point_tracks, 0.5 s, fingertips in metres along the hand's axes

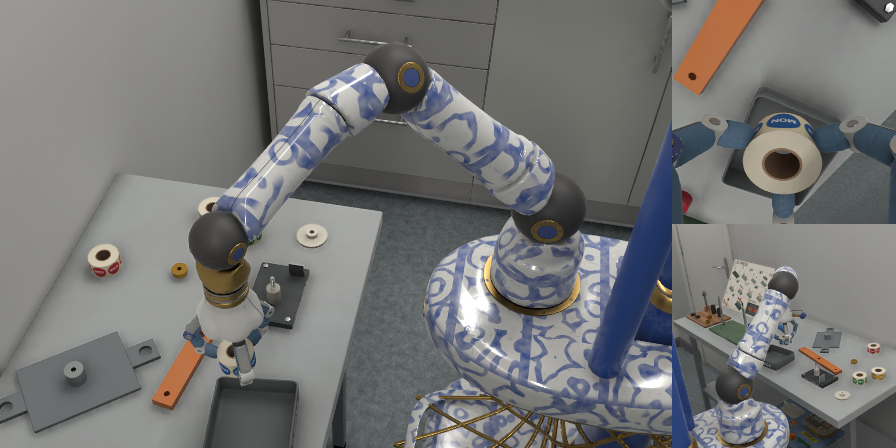R -144 194 1259, 1 69 72, 98 12 -13, 48, tips 0 -33 136, 27 15 133, -28 15 133. Base. Camera 1152, -1 -69 -73
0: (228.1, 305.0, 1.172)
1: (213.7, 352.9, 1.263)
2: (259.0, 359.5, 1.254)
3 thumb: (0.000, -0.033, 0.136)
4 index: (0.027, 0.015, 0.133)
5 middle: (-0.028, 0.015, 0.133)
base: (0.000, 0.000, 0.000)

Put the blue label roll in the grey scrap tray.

0: (223.5, 318.9, 1.158)
1: (213.5, 368.1, 1.247)
2: (250.0, 371.3, 1.242)
3 thumb: (0.000, -0.029, 0.135)
4 index: (0.020, 0.012, 0.130)
5 middle: (-0.019, 0.011, 0.130)
base: (0.000, 0.000, -0.001)
